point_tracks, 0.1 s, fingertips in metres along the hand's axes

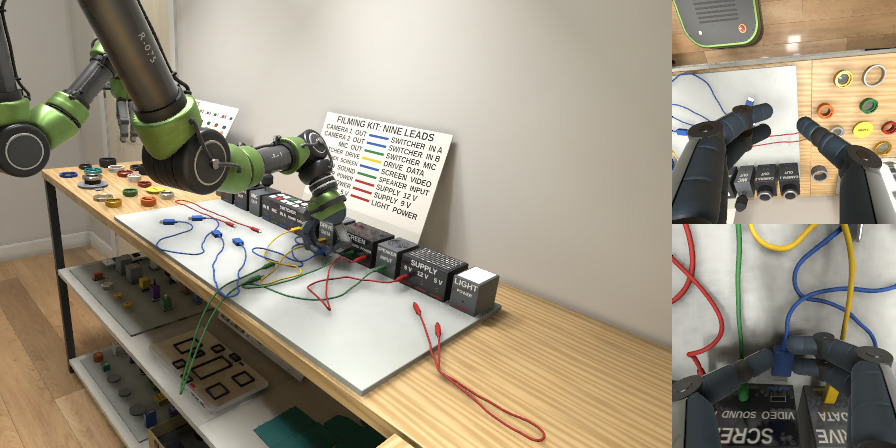R -30 70 1077, -9 93 36, -81 -28 52, 11, tips 0 -17 129, 12 11 130, -12 13 131. L -525 -224 1192, -8 94 33, -56 -31 77, 24, tips 0 21 146, 12 -19 147, -12 -20 147. Base. Camera 447, 7 -94 -33
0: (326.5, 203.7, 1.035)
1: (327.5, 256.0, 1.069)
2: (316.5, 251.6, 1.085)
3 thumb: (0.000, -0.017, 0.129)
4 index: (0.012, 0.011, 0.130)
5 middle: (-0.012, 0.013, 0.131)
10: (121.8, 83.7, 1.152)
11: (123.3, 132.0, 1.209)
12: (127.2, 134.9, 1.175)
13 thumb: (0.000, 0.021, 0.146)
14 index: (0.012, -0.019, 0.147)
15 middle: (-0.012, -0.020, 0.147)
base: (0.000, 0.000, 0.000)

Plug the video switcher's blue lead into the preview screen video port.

0: (331.2, 202.1, 1.047)
1: (330.1, 253.6, 1.082)
2: (322.8, 250.9, 1.092)
3 thumb: (0.000, -0.011, 0.126)
4 index: (0.012, 0.007, 0.128)
5 middle: (-0.012, 0.008, 0.129)
10: (121.9, 83.7, 1.152)
11: (123.4, 131.9, 1.209)
12: (127.4, 135.0, 1.175)
14 index: (0.012, -0.019, 0.146)
